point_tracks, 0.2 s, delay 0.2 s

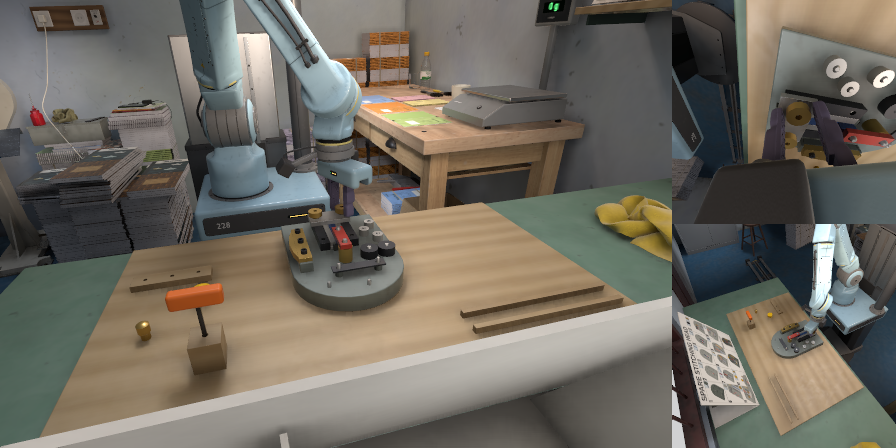R 1 -38 694, 4 90 44, 61 33 -72, 29. Camera 349, -4 -90 -44
0: (332.8, 137.8, 0.640)
1: (327.6, 198.7, 0.711)
2: (343.9, 206.5, 0.676)

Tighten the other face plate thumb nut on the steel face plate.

0: (329.7, 139.9, 0.631)
1: (319.4, 205.3, 0.686)
2: (346.3, 205.2, 0.682)
